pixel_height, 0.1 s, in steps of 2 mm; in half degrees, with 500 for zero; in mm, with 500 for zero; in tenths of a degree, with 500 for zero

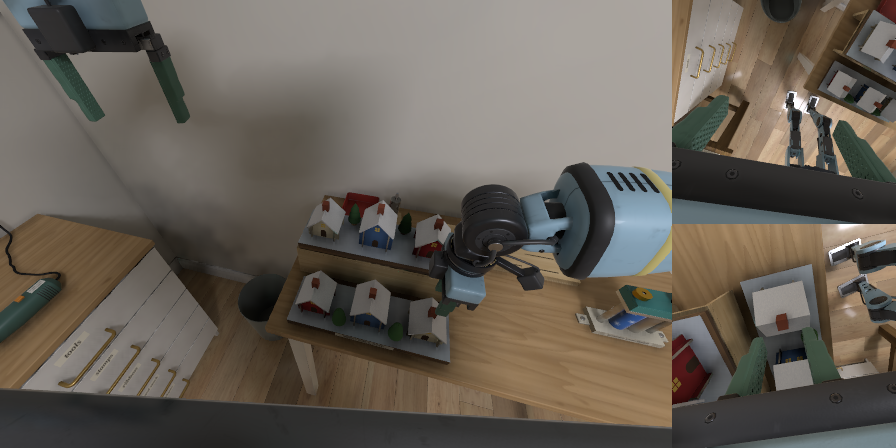R 197 453 242, -1 100 1, -25 1 -97, 38. L -266 153 354, 0 100 0, 100 0 -5, 110. Base. Camera 1414, 0 72 69, 100 0 0

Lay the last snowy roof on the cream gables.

R449292502499500500540 L135110630 B500500500
